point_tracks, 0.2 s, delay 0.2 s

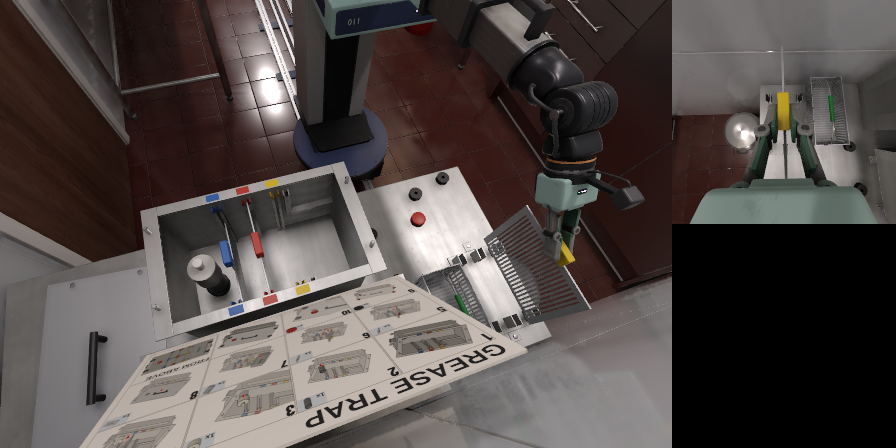R 379 41 584, 14 90 40, -94 25 -22, 13. Camera 767, 6 -42 -91
0: (566.5, 180.0, 0.536)
1: (565.0, 244.6, 0.588)
2: (549.5, 249.7, 0.581)

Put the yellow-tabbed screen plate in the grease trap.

0: (535.7, 150.6, 0.487)
1: (539.6, 222.7, 0.539)
2: (529.9, 227.3, 0.533)
